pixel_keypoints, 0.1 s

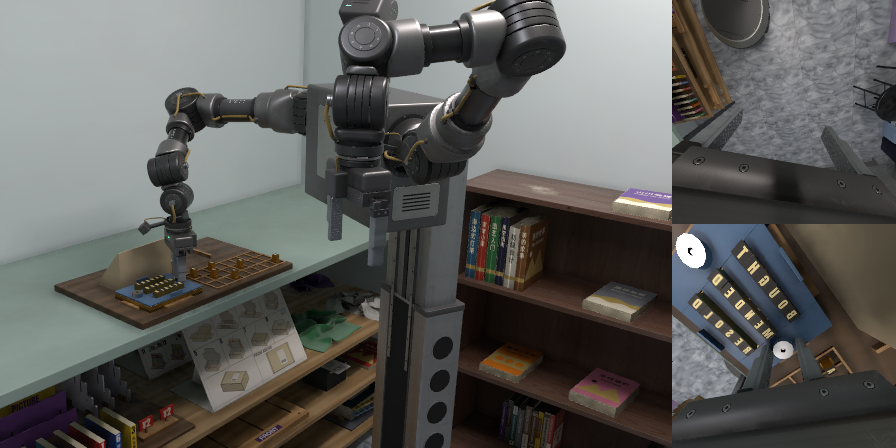R -413 134 1887, -4 95 30, -45 -28 85, 33. L 27 30 1052, -4 95 30, 47 28 -84, 110. Base. Camera 762, 4 -95 -30

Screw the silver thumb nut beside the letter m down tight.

R342510500351577505336571495 L521410500
